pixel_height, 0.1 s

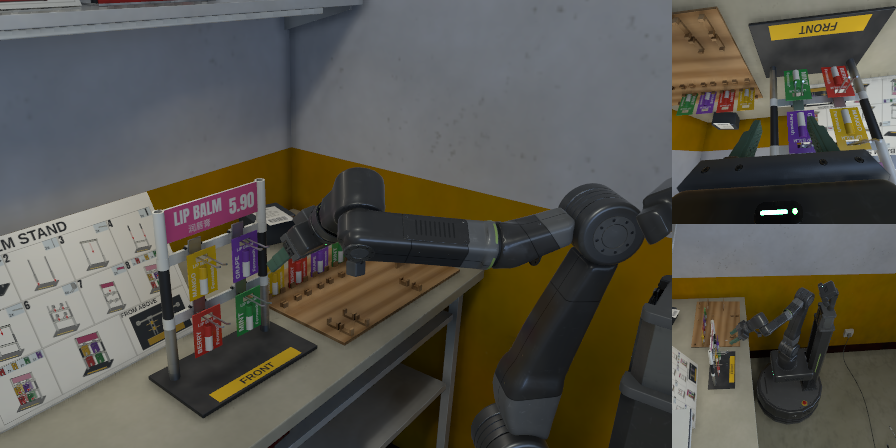R -78 490 1020, -52 70 49, -67 1 -74, 65. Base. Camera 708, 0 38 92, 100 -1 0

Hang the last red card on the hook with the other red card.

R297257195499503495500 B500500500
